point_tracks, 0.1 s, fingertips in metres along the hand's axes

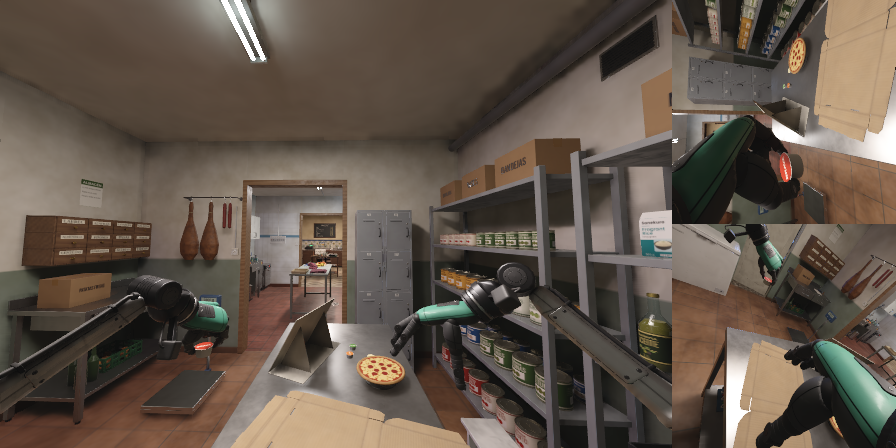R 168 263 420, -24 97 -3, -81 -18 55, 96, tips 15 -12 123, 21 106 124, 4 106 125, -13 107 122, -28 104 102. L -313 292 534, -41 81 41, -75 -5 -66, 19, tips 15 -22 124, 15 -69 125, 6 -45 63, -10 -43 56, -22 -42 51. Base. Head -13 -6. Camera 1483, 1 -100 6
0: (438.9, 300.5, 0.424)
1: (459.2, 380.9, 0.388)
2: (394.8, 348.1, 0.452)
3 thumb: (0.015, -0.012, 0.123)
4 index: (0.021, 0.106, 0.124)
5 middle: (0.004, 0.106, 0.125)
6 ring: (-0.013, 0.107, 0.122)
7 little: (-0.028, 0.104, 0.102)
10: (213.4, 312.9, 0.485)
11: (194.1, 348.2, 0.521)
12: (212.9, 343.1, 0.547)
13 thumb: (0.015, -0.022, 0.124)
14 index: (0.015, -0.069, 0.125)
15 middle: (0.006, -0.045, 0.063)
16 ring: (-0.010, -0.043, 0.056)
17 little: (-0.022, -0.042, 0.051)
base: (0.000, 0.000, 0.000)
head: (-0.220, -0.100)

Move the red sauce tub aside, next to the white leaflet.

0: (437.8, 299.9, 0.423)
1: (458.1, 380.3, 0.388)
2: (393.8, 347.7, 0.452)
10: (212.4, 312.8, 0.485)
11: (196.9, 347.2, 0.526)
12: (208.7, 343.9, 0.542)
13 thumb: (0.016, -0.034, 0.121)
14 index: (0.016, -0.057, 0.122)
17 little: (-0.021, -0.041, 0.052)
base: (0.001, 0.012, -0.018)
